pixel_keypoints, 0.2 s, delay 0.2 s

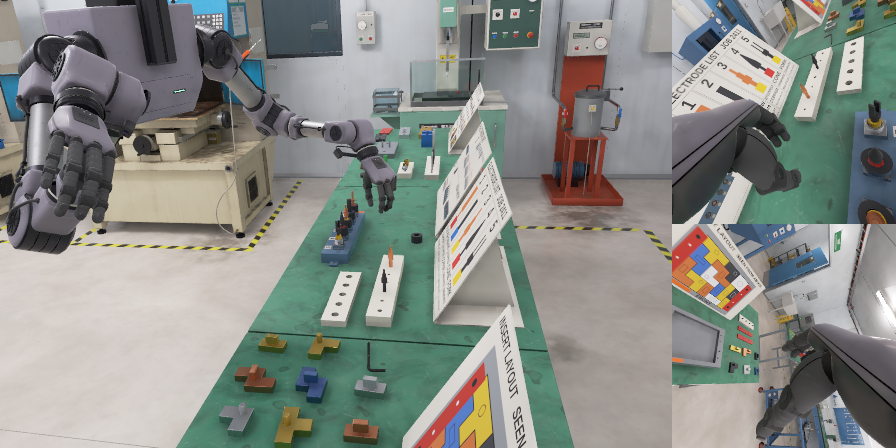R -336 -19 690, -23 96 -15, 68 5 -73, 96, tips 15 -12 123, 26 105 124, 5 106 125, -16 106 122, -40 102 103. L 119 -55 1553, 5 93 37, -53 -29 79, 44, tips 15 -17 124, 23 -76 126, 5 -76 125, -11 -40 66, -27 -38 59. Base. Camera 666, -6 -92 -38

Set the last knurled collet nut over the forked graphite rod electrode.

R268348500226475500255479500 L570426512563480512578489513t500500500i500500500m500500501r500500499l500500500 B500500500
